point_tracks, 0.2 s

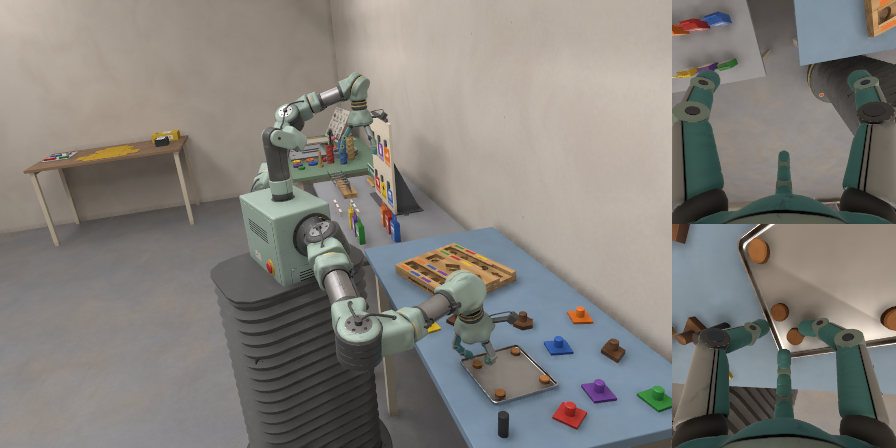R 362 320 1217, 32 74 59, -54 66 -53, 39, tips 0 -28 147, 23 14 147, -24 14 147. L 104 -294 1879, 11 92 37, 49 27 -83, 142, tips 0 82 147, 71 -41 147, -71 -41 147. Base. Camera 1648, -11 -92 -37
0: (472.1, 321.1, 1.146)
1: (483.9, 341.5, 1.232)
2: (475.0, 360.2, 1.201)
3: (0.000, -0.028, 0.147)
4: (0.023, 0.014, 0.147)
5: (-0.024, 0.014, 0.147)
10: (359.1, 115.9, 1.834)
11: (373.6, 150.1, 1.811)
12: (351.1, 144.2, 1.946)
13: (0.000, 0.082, 0.147)
14: (0.071, -0.041, 0.147)
15: (-0.071, -0.041, 0.147)
base: (0.000, 0.000, 0.000)

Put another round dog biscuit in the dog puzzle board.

0: (470.1, 324.0, 1.151)
1: (482.0, 344.0, 1.238)
2: (473.1, 362.8, 1.207)
4: (0.023, 0.013, 0.147)
10: (359.2, 115.9, 1.834)
11: (373.7, 150.1, 1.811)
12: (351.1, 144.2, 1.946)
